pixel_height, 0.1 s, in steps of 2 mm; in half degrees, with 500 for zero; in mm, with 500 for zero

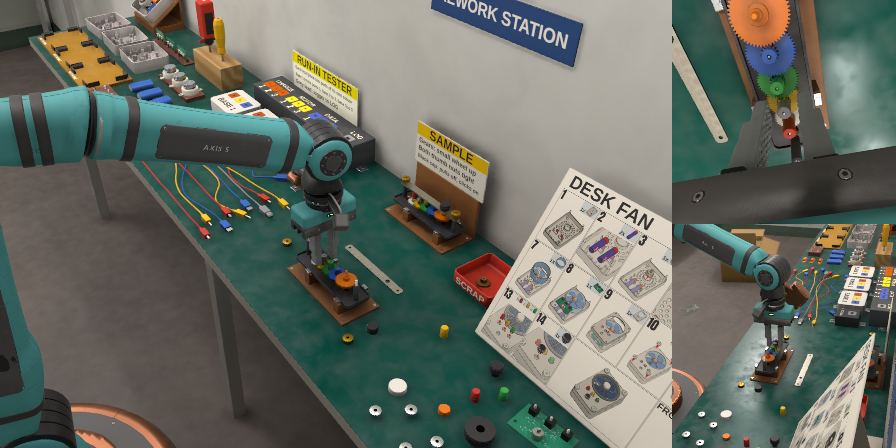R -23 772 939, 0 100 0, -82 0 -57, 24. Camera 1639, 0 60 80, 100 0 0

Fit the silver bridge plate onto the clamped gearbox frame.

R324247441500500500505
